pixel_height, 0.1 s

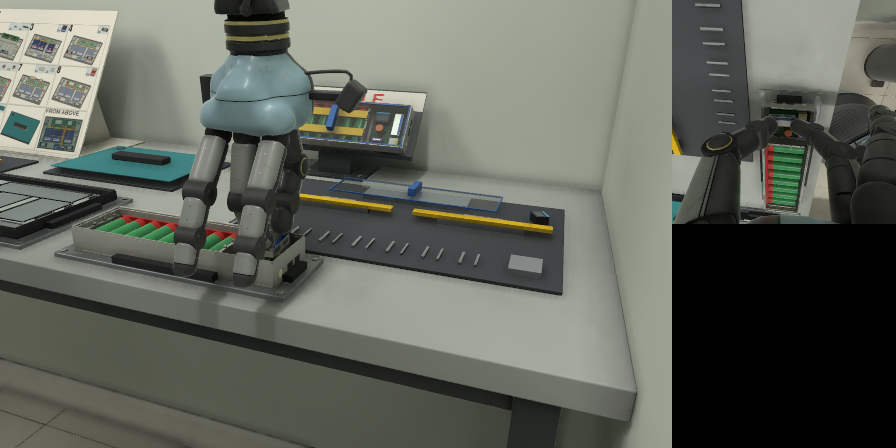R -63 210 575, 4 100 7, -35 8 -93, 16, tips 0 -21 176, 30 113 166, 0 19 179, -30 113 166. Base. Camera 269, 1 34 94, 100 -2 0

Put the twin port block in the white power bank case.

R271225057501500501485t500503500m500495499 B500500500
